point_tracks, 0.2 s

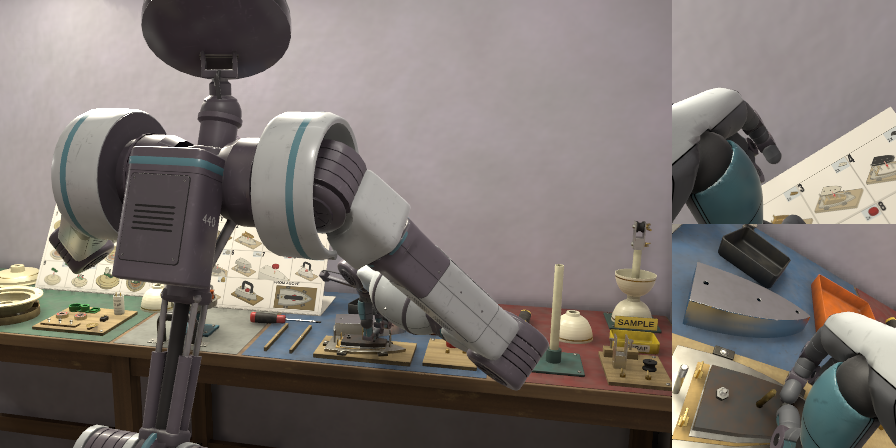R 98 293 1790, 1 98 19, 50 -17 85, 0, tips 23 46 133, 27 71 136, 9 55 82. L -216 -76 2068, 8 84 53, -24 53 -81, 39, tips 22 -17 145, 22 -99 147, 9 -54 92. Base. Camera 677, 0 -98 -20
0: (374.0, 293.0, 1.767)
1: (372.0, 339.8, 1.782)
2: (375.6, 337.3, 1.799)
3: (0.023, 0.046, 0.133)
4: (0.027, 0.071, 0.136)
5: (0.009, 0.055, 0.082)
10: (255.3, 160.7, 2.005)
11: (258.0, 202.3, 2.044)
12: (264.4, 192.2, 2.092)
13: (0.022, -0.017, 0.145)
14: (0.022, -0.099, 0.147)
15: (0.009, -0.054, 0.092)
base: (0.000, 0.000, 0.000)

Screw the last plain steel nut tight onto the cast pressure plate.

0: (374.7, 292.8, 1.770)
1: (374.0, 339.7, 1.783)
2: (374.5, 337.0, 1.802)
3: (0.024, 0.045, 0.133)
4: (0.027, 0.072, 0.136)
5: (0.009, 0.055, 0.081)
10: (255.5, 160.7, 2.005)
11: (258.1, 202.4, 2.044)
12: (264.6, 192.2, 2.092)
13: (0.022, -0.018, 0.146)
14: (0.022, -0.098, 0.147)
